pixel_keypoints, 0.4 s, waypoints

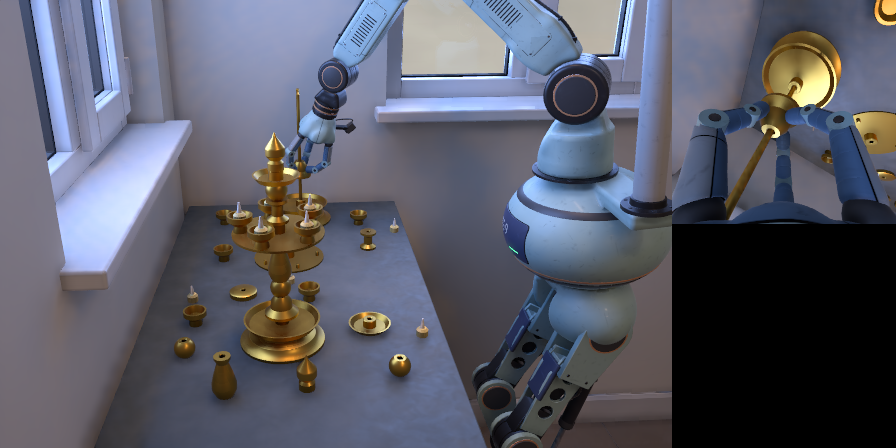R -77 -137 1630, -33 78 53, 0 56 -83, 28, tips 0 -28 146, 11 4 140, -23 12 146. Base. Camera 648, -1 -92 -39

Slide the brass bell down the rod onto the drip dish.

R484385513468442508468451517t500517493i494497497m518486490 B500500500
